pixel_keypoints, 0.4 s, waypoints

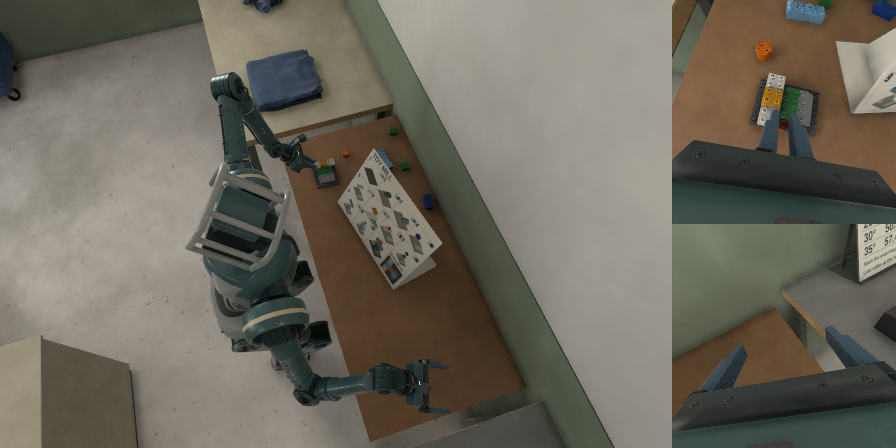R 313 476 1224, 88 26 39, -7 89 -44, 110. L -93 -241 1701, 65 18 74, 25 87 -43, 14. Base. Camera 1503, -2 -43 -90

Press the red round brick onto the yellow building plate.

R573736500 L461399509482415511481408507 B500500500
